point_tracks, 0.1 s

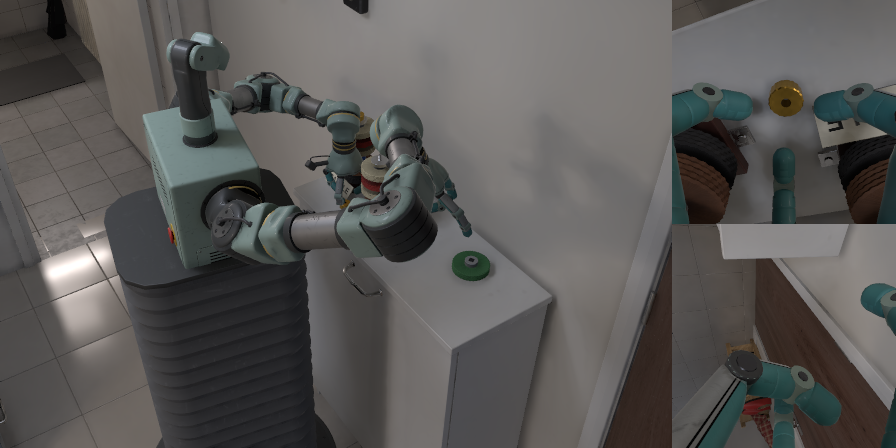R 212 -11 1547, 44 66 61, 89 -41 -19, 91, tips 0 27 98, 58 33 147, -58 33 147. L 24 -76 2069, 2 77 64, -71 -44 55, 47, tips 0 31 134, 28 -16 134, -27 -16 134. Base. Camera 1307, -2 -77 -64
0: (419.6, 175.5, 1.474)
1: (416.5, 229.2, 1.558)
2: (468.1, 205.9, 1.537)
3: (0.000, 0.027, 0.098)
4: (0.058, 0.033, 0.147)
5: (-0.058, 0.033, 0.147)
10: (343.5, 156.8, 1.993)
11: (335.1, 188.9, 2.088)
12: (353.3, 199.6, 2.051)
13: (0.000, 0.031, 0.134)
14: (0.028, -0.016, 0.134)
15: (-0.027, -0.016, 0.134)
base: (0.000, 0.000, 0.000)

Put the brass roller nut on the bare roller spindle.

0: (419.5, 175.4, 1.474)
1: (416.4, 229.2, 1.558)
2: (468.1, 205.9, 1.537)
4: (0.059, 0.033, 0.147)
5: (-0.059, 0.034, 0.147)
10: (343.6, 165.2, 2.009)
11: (336.0, 197.1, 2.103)
12: (352.5, 206.9, 2.069)
13: (0.000, 0.028, 0.133)
14: (0.025, -0.014, 0.133)
15: (-0.024, -0.015, 0.133)
